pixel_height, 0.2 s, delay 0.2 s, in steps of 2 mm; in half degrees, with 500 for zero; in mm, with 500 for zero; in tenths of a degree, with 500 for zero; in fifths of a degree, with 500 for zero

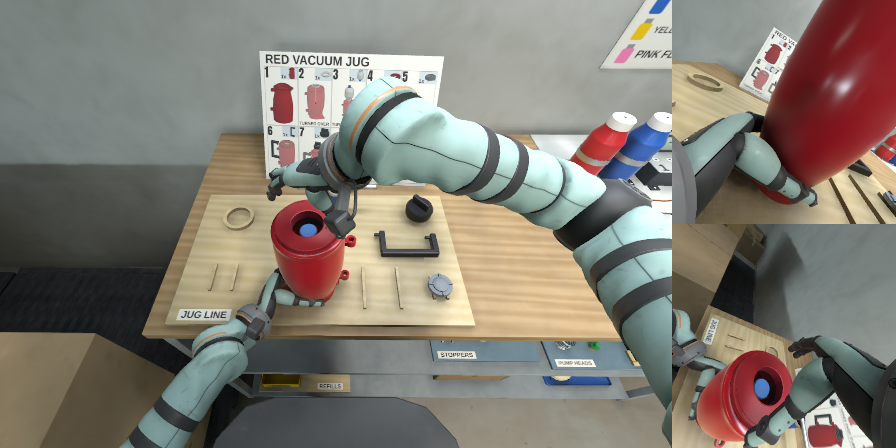R -43 335 277, -3 100 2, -82 -4 57, 81, tips 13 -21 98, 18 100 98, 4 99 99. L -45 530 272, 93 24 29, 30 0 -95, 81, tips 13 7 104, 18 -91 102, 4 -86 106. Base. Head 0 48. Camera 1419, 0 79 61, 100 0 0

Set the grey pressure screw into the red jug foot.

R304207549t500500500i500500500m500500500 L312280445500500500488t501477503i500509503m500520500 B500500500
